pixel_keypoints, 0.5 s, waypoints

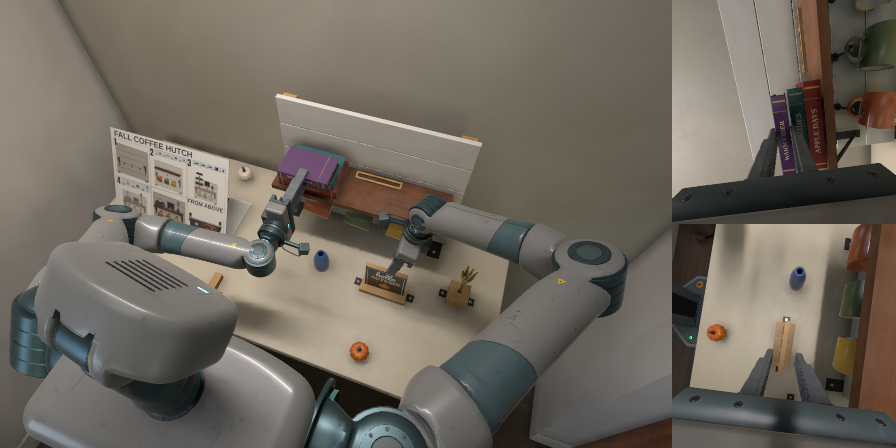R 157 104 1158, -18 49 85, 35 -78 52, 40. L -86 -122 1136, 35 -78 52, 2 56 83, 23. Base. Camera 1200, -2 -56 -83

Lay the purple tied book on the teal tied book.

R571526500 L448484505467435496466428513 B500500500
